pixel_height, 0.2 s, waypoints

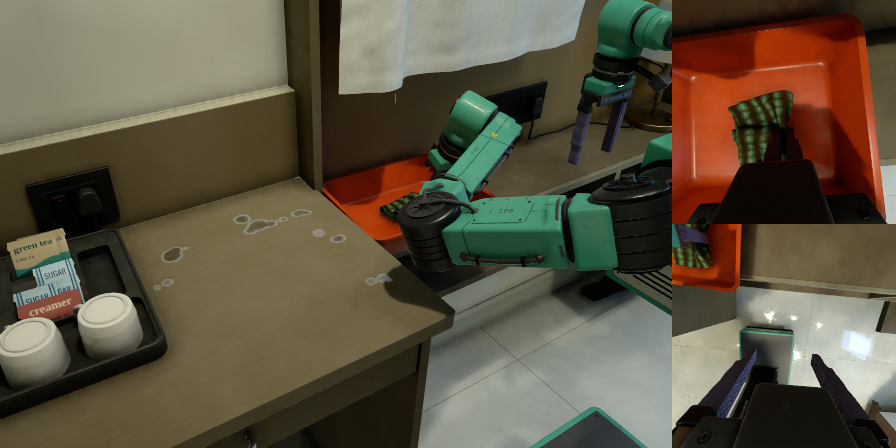R 461 464 930, 0 100 0, 85 0 52, 80. L 187 611 992, -21 94 25, 87 6 49, 6. Camera 644, 0 56 83, 100 0 0

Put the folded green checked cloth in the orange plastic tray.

R590150180500500500500 L428201034500500500530
